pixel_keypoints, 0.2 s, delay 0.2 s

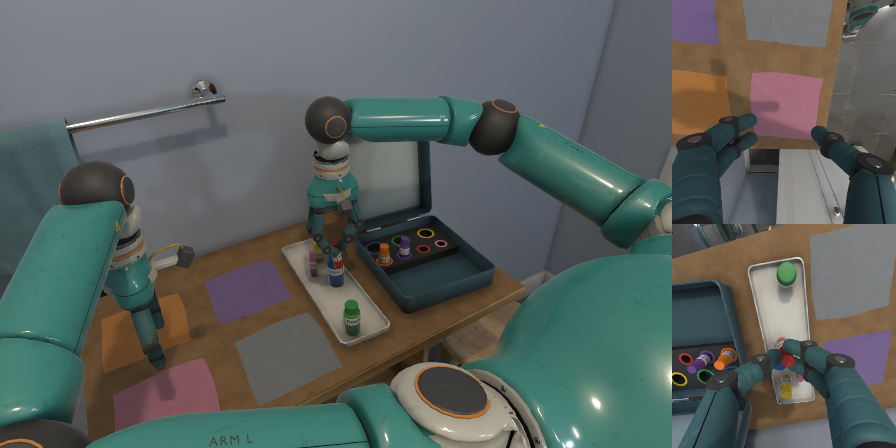R 1 38 795, 5 84 54, -94 22 -25, 2, tips 0 -10 145, 12 7 146, -12 10 147. L -257 163 611, 4 85 53, 47 45 -76, 59, tips 0 39 145, 12 -38 147, -12 -38 146. Camera 593, -5 -84 -54

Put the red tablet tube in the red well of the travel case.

R519419518525504516517507518t500511495i500492496m500489495 L293571500322701497314643503t500500500i500500500m500500500
